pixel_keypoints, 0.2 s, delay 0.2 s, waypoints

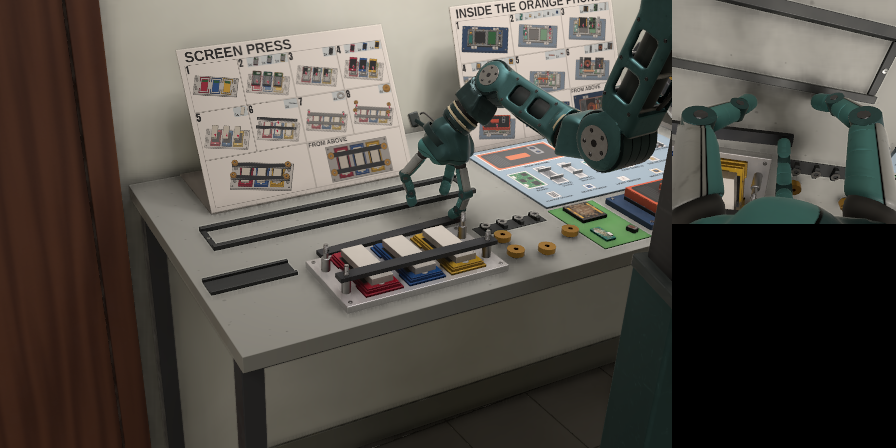R 183 -45 1617, -9 82 56, 99 1 14, 71, tips 0 -44 153, 39 22 153, -37 22 152. Base. Camera 1596, 1 -89 -46

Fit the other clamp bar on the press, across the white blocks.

R622370518586454517636455518t500501499i500500500m499501501 B500500500
